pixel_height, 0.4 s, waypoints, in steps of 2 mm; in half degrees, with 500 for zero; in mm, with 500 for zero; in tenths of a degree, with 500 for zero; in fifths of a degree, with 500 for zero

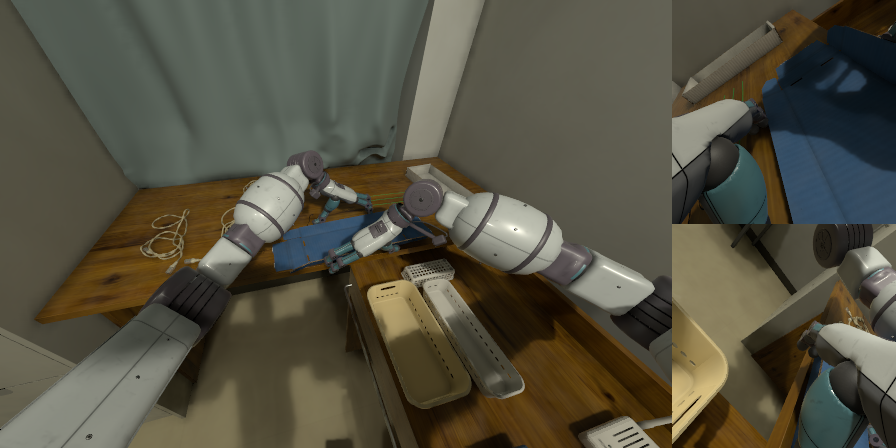R 80 505 438, -10 96 28, -93 1 -36, 119, tips 23 -45 130, 30 159 130, 7 161 131. L 27 514 633, 1 100 0, -95 1 -32, 119, tips 18 44 130, 26 -160 130, 6 -160 132. Base. Head -9 40. Camera 611, 0 64 77, 100 0 0

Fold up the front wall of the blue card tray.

R362258053500500500500t496501500i500500501m498500500 L343220048500500500500t505501500i507501501m500500500 B500500500
